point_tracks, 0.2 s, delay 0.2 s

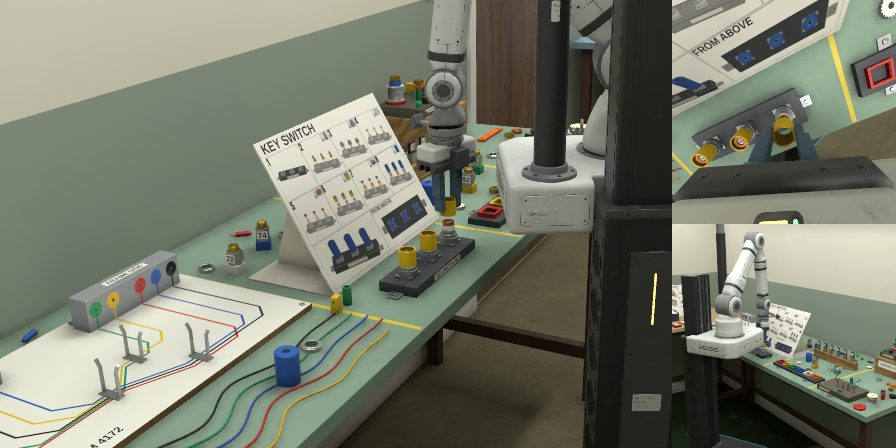R 212 -41 1723, 7 94 35, 79 -26 56, 30. Base. Camera 683, -6 -93 -35
0: (445.3, 140.5, 1.681)
1: (437.3, 205.0, 1.709)
2: (456.2, 198.3, 1.737)
base: (0.000, 0.000, 0.000)

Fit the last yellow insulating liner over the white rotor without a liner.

0: (445.5, 153.8, 1.691)
1: (438.5, 217.4, 1.720)
2: (455.5, 211.2, 1.745)
